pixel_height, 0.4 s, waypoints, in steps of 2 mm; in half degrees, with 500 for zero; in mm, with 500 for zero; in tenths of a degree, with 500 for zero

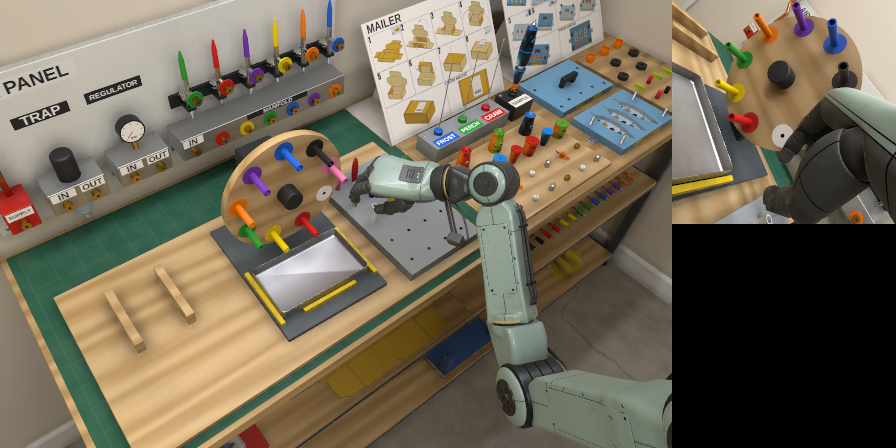R 86 795 771, -33 85 40, -89 -42 16, 17, tips 19 31 148, 20 82 150, 8 53 89, -14 49 79. Base. Camera 1732, 2 74 67, 100 -3 0

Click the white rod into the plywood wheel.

R375195460460505474499t500501500i500500500m500500500r500500500 B500500500
